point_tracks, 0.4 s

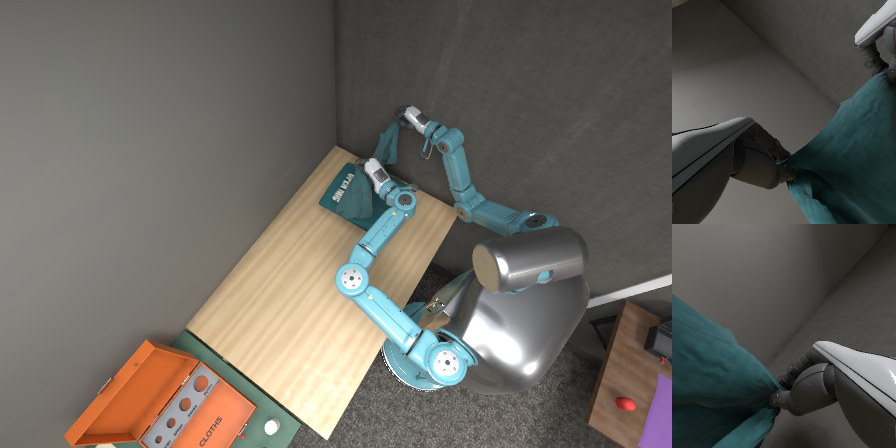R 220 -381 1208, -49 -20 85, -47 -76 -45, 0, tips 16 38 125, 22 50 125, 4 49 126. L 85 -193 1123, -45 -24 86, 44 78 44, 0, tips 15 -42 124, 22 -52 126, 4 -49 125. Base. Camera 1385, -2 -42 -91
0: (418.7, 115.9, 1.106)
1: (396.6, 120.7, 1.212)
2: (394.4, 115.7, 1.203)
3: (0.016, 0.038, 0.125)
4: (0.022, 0.050, 0.125)
5: (0.004, 0.049, 0.126)
10: (380.4, 169.5, 1.019)
11: (361.4, 168.5, 1.127)
12: (359.1, 163.4, 1.118)
13: (0.015, -0.042, 0.124)
14: (0.022, -0.052, 0.126)
15: (0.004, -0.049, 0.125)
base: (0.000, 0.000, 0.000)

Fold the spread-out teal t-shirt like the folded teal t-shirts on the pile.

0: (425.3, 109.6, 1.065)
1: (400.3, 111.1, 1.165)
2: (398.6, 105.8, 1.154)
3: (0.021, 0.081, 0.100)
4: (0.017, 0.022, 0.109)
5: (0.006, 0.033, 0.116)
10: (385.9, 164.9, 0.978)
11: (364.0, 160.5, 1.080)
12: (362.0, 155.1, 1.069)
13: (0.021, -0.083, 0.100)
14: (0.018, -0.022, 0.109)
15: (0.005, -0.035, 0.117)
